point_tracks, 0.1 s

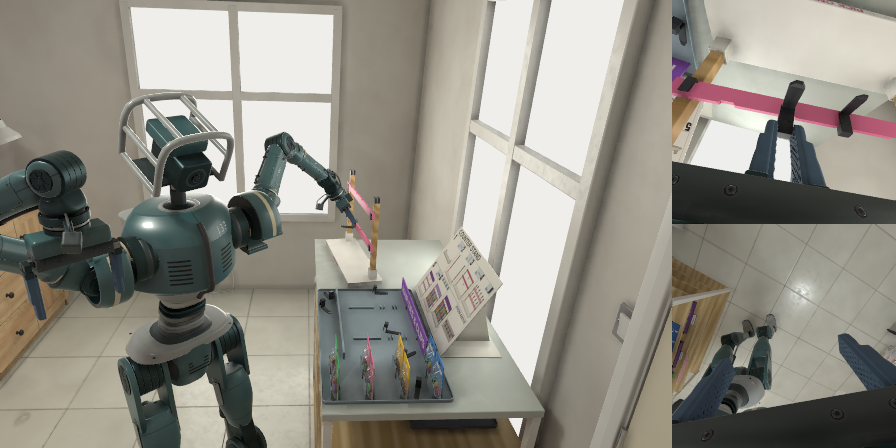R -417 120 779, -3 92 38, -70 25 -67, 110. L 67 -18 1907, 50 75 43, -21 -38 90, 15. Base. Camera 933, 3 -92 -38
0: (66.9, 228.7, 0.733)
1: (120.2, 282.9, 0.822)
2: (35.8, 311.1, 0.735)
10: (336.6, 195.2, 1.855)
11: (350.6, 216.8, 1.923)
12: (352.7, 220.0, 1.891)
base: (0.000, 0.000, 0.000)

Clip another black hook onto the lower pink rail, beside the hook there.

0: (67.1, 228.9, 0.733)
1: (120.3, 283.1, 0.822)
2: (35.9, 311.3, 0.735)
10: (340.4, 195.2, 1.863)
11: (354.6, 217.3, 1.925)
12: (355.9, 219.1, 1.907)
